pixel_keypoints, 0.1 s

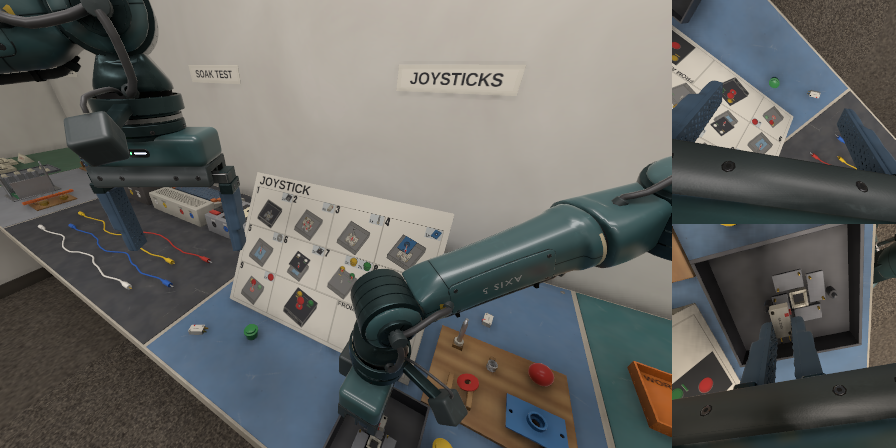R 49 266 377, 0 87 50, -50 43 -75, 16. L -175 16 311, 0 86 51, -100 0 0, 110. Base. Camera 472, 0 -86 -51

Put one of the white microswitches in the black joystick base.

R539711521537770513528801523 L314361501 B500500500
